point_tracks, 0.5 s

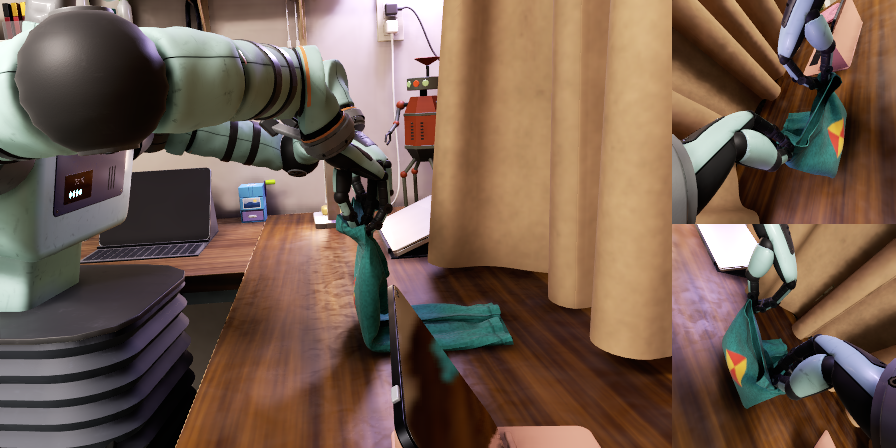R 29 3 720, -3 97 24, 89 -9 45, 0, tips 15 37 102, 18 48 105, 3 47 104. L 45 -25 839, -3 98 20, -80 -14 58, 0, tips 13 -41 102, 18 -47 105, 3 -43 104. Base. Camera 1074, -6 -98 -21
0: (361.4, 130.5, 0.691)
1: (350.8, 225.8, 0.716)
2: (364.4, 224.4, 0.725)
3: (0.015, 0.037, 0.102)
4: (0.018, 0.048, 0.105)
5: (0.003, 0.047, 0.104)
10: (368.4, 124.5, 0.816)
11: (359.6, 205.2, 0.845)
12: (370.8, 206.8, 0.833)
13: (0.013, -0.041, 0.102)
14: (0.018, -0.047, 0.105)
15: (0.003, -0.043, 0.104)
base: (0.000, 0.000, 0.000)

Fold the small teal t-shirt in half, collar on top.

0: (363.0, 131.2, 0.691)
1: (352.1, 226.4, 0.716)
2: (365.7, 225.1, 0.725)
3: (0.017, 0.061, 0.088)
4: (0.016, 0.028, 0.095)
5: (0.004, 0.037, 0.099)
10: (369.8, 125.1, 0.816)
11: (360.6, 205.9, 0.845)
12: (371.8, 207.5, 0.833)
13: (0.017, -0.065, 0.087)
14: (0.016, -0.026, 0.094)
15: (0.004, -0.035, 0.100)
base: (0.032, 0.000, 0.000)
